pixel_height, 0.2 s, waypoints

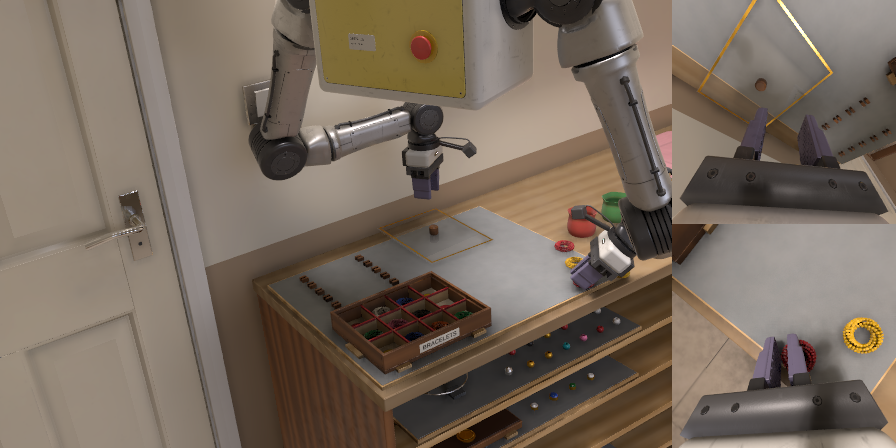R 405 829 1383, -66 73 17, 25 0 97, 12. L 127 715 1637, 0 100 0, -45 0 -89, 40. Base. Camera 864, -5 43 90, 99 11 0

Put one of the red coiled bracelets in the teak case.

R578265063499499500494 L426188149500500500500 B500500500
